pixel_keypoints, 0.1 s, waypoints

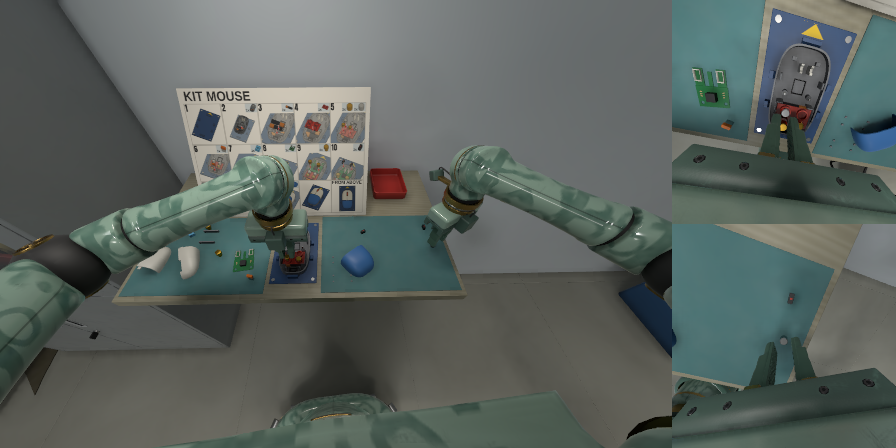R 251 35 554, 0 63 78, 86 -40 33, 22. L -112 64 512, 0 63 78, 100 -2 1, 11. Base. Head -6 51. Camera 487, 0 -63 -77

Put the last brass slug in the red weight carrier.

R617477524592530521603519520 L439494513456543510446544511 B500500500 E499497
